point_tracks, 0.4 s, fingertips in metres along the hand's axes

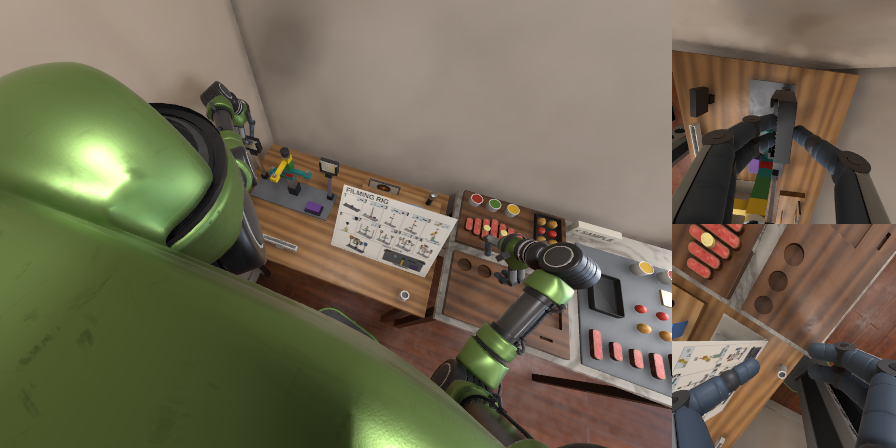R 466 120 729, 8 43 90, 32 84 -43, 46, tips 0 -32 129, 12 31 131, -12 31 131. L -355 -353 1007, -1 46 89, 32 -84 44, 15, tips 0 17 145, 12 -15 147, -12 -15 147. Base. Camera 1029, 0 -43 -90
0: (515.4, 250.3, 0.621)
1: (485.5, 253.5, 0.743)
2: (498.7, 273.9, 0.715)
3 thumb: (0.000, -0.032, 0.129)
4 index: (0.012, 0.031, 0.131)
5 middle: (-0.012, 0.031, 0.131)
10: (238.5, 111.5, 0.901)
11: (250.5, 134.0, 1.015)
12: (246.4, 139.8, 0.999)
13 thumb: (0.000, 0.017, 0.145)
14 index: (0.012, -0.015, 0.147)
15 middle: (-0.012, -0.015, 0.147)
base: (0.000, 0.000, 0.000)

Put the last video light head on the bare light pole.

0: (514.4, 249.8, 0.620)
1: (485.4, 253.2, 0.742)
2: (499.2, 273.3, 0.713)
3 thumb: (0.000, -0.033, 0.129)
4 index: (0.012, 0.031, 0.130)
5 middle: (-0.012, 0.030, 0.130)
10: (237.9, 109.8, 0.895)
11: (251.7, 130.2, 1.015)
12: (244.1, 140.9, 0.987)
13 thumb: (0.000, 0.036, 0.145)
14 index: (0.012, -0.034, 0.146)
15 middle: (-0.012, -0.034, 0.146)
